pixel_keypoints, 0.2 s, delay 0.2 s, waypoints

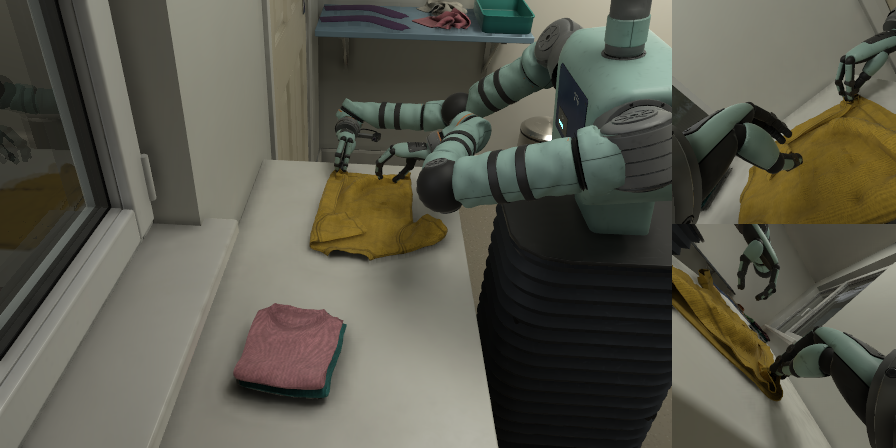R 16 -140 1432, -19 97 -15, -7 -17 -98, 0, tips 11 40 104, 18 37 104, 2 40 106. L 119 -110 1302, -44 69 58, 90 30 33, 26, tips 12 -20 104, 18 -58 105, 3 -58 105. Base. Camera 1542, 1 -82 -58

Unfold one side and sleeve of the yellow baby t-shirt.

R514347500506416503505412497t504517494i497491496m502493496 L576374493555441490535428486t500501500i500500500m500501500 B500500500
